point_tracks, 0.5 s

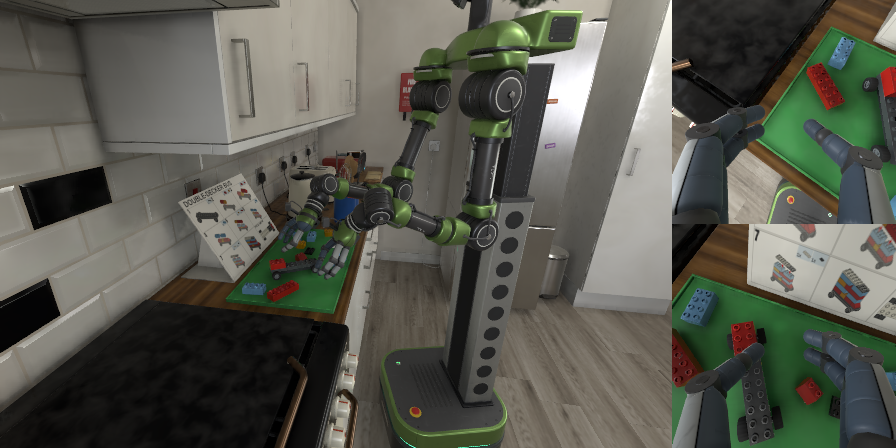R -173 64 1102, -65 70 29, -18 -52 84, 43, tips 0 -31 145, 12 30 146, -12 29 147. L -38 123 912, -56 83 3, -32 -25 91, 42, tips 0 31 145, 12 -29 147, -12 -29 147. Base. Camera 1460, 0 -94 -35
0: (306.1, 216.7, 1.067)
1: (284.2, 247.3, 1.075)
2: (283.2, 236.7, 1.128)
3: (0.000, -0.031, 0.145)
4: (0.012, 0.030, 0.146)
5: (-0.012, 0.029, 0.147)
10: (345.3, 231.4, 0.908)
11: (318.2, 263.0, 0.941)
12: (324.5, 271.4, 0.884)
13: (0.000, 0.031, 0.145)
14: (0.012, -0.029, 0.147)
15: (-0.012, -0.029, 0.147)
base: (0.000, 0.000, 0.000)

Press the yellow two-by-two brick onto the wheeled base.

0: (315.0, 214.7, 1.180)
1: (295.0, 240.5, 1.208)
2: (298.9, 232.0, 1.262)
4: (0.012, 0.029, 0.146)
10: (345.3, 231.2, 0.909)
11: (318.2, 262.8, 0.942)
12: (324.6, 271.2, 0.884)
